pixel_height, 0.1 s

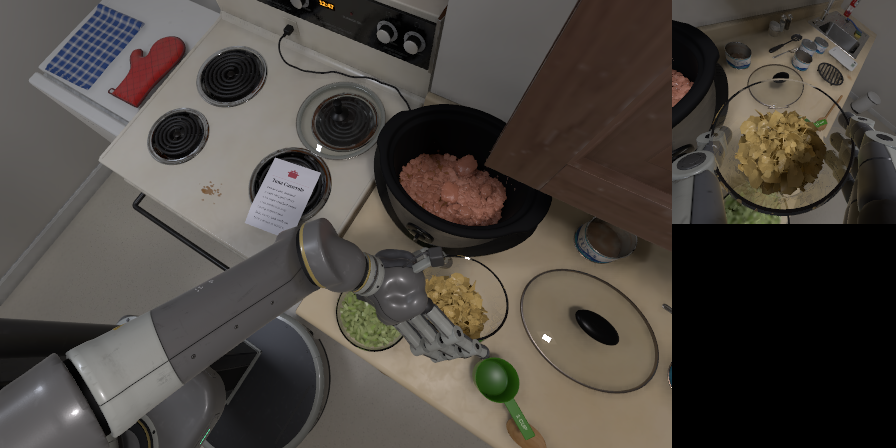R 119 633 58, 74 66 -17, 4 -29 -96, 138, tips 0 -86 177, 30 82 180, 0 75 179, -30 72 179. Camera 879, -11 94 31, 99 12 0

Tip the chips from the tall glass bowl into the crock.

R454282273484497505485t500515504i500493502m500484502r500486501
